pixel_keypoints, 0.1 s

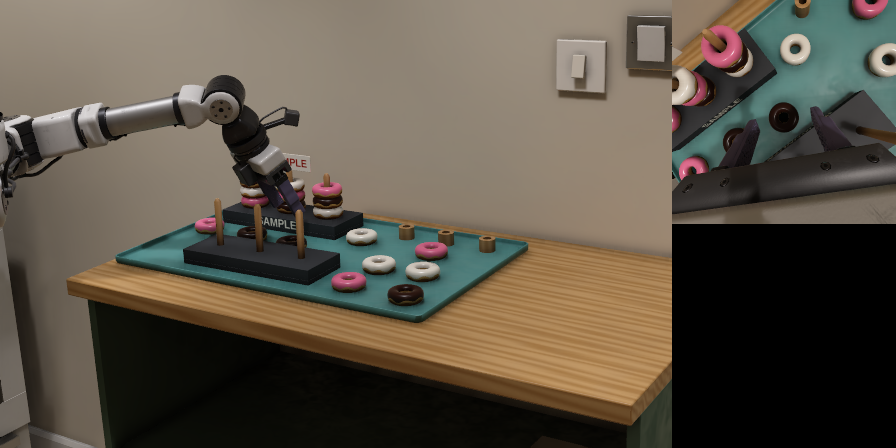R -86 -34 1942, 44 76 49, 52 23 -82, 68. Camera 624, -5 -95 -29

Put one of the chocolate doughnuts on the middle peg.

R417406508438478507461497506
